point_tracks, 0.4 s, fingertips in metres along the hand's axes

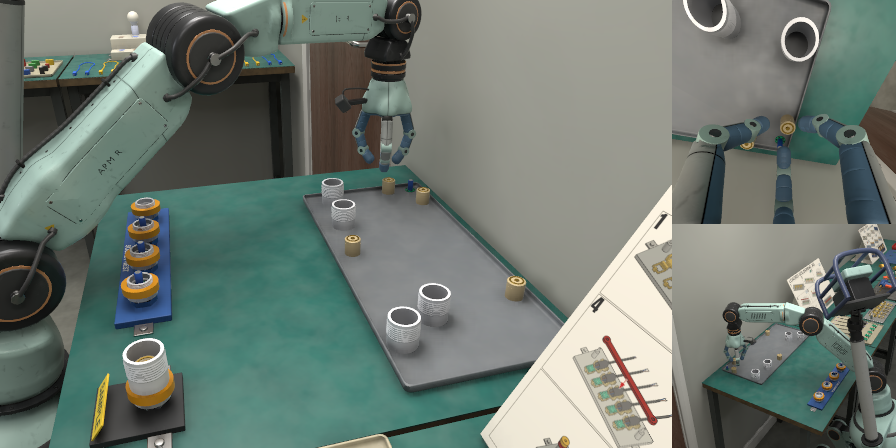R 88 -121 1025, -1 89 46, 3 -46 89, 39, tips 0 -27 146, 24 14 146, -24 13 146. Base. Camera 444, 0 -89 -46
0: (386.1, 93.5, 0.969)
1: (383.3, 163.7, 0.999)
2: (381.9, 152.3, 1.051)
3 thumb: (0.000, -0.027, 0.146)
4 index: (0.024, 0.014, 0.146)
5 middle: (-0.024, 0.013, 0.146)
base: (0.000, 0.000, 0.000)

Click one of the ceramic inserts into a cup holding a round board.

0: (393.0, 97.3, 0.986)
1: (390.9, 166.2, 1.016)
2: (388.1, 154.8, 1.068)
3 thumb: (0.000, -0.028, 0.146)
5 middle: (-0.024, 0.014, 0.146)
